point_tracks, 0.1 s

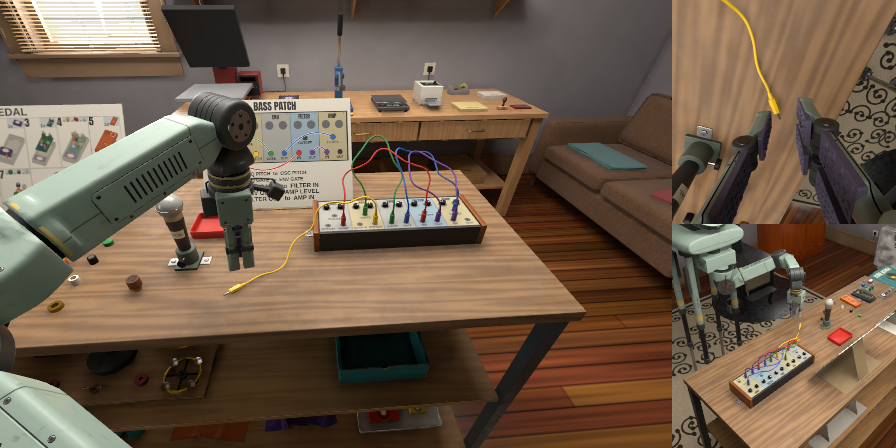R -179 57 571, -8 82 56, 37 55 -75, 23. Base. Head -4 36. Camera 1336, 0 -81 -59
0: (231.7, 197.5, 0.504)
1: (237.3, 246.5, 0.588)
2: (240.4, 261.0, 0.555)
base: (0.000, 0.000, 0.000)
head: (-0.070, 0.628)

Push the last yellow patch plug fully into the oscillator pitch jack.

0: (231.2, 197.9, 0.504)
1: (236.7, 246.9, 0.588)
2: (240.0, 261.3, 0.556)
